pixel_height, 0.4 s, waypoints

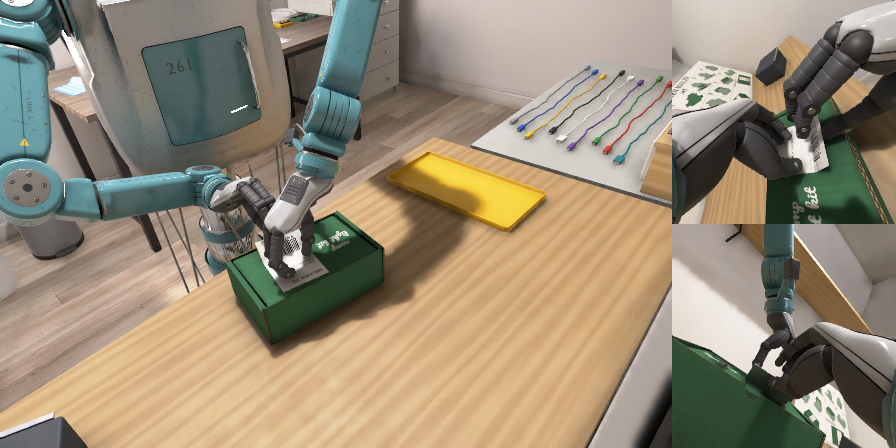R -131 424 567, 61 46 -65, 25 -88 -40, 18, tips 15 29 124, 21 62 125, 4 62 125. L -99 446 518, 0 100 -1, 58 1 82, 33, tips 15 -21 124, 21 -68 125, 4 -70 124. Base. Camera 537, -5 60 80, 100 8 0

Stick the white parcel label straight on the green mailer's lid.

R270223113500500500498t501502500i500500500m500499500 L295262079501500500501t500499500i500497501m500499501 B500500500
